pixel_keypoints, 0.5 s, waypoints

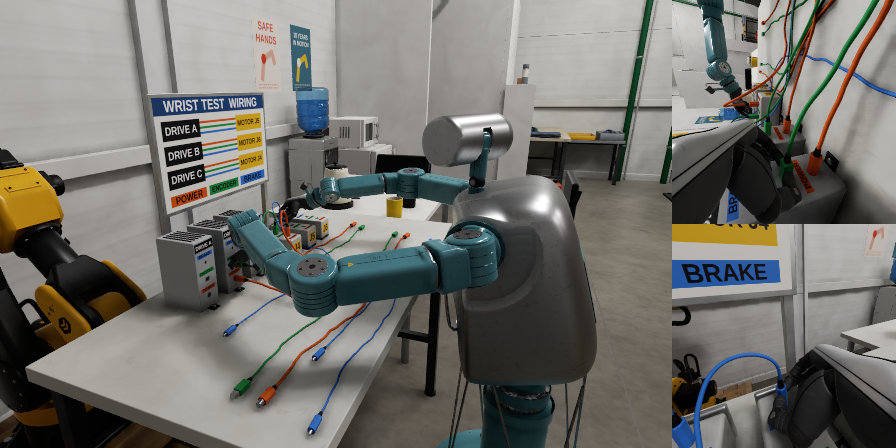R -203 -10 1535, -65 76 -7, -44 -30 85, 3, tips 18 34 107, 18 58 109, 7 46 61. L -274 112 1175, -61 63 49, -43 26 -87, 4, tips 19 -33 107, 18 -59 109, 7 -45 63. Base. Camera 530, -2 -95 -30

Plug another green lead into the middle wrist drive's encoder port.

R465458500445498497442493503t500499500i500502500m500500500 L423520500397562497404557503t500502500i500499500m500500500
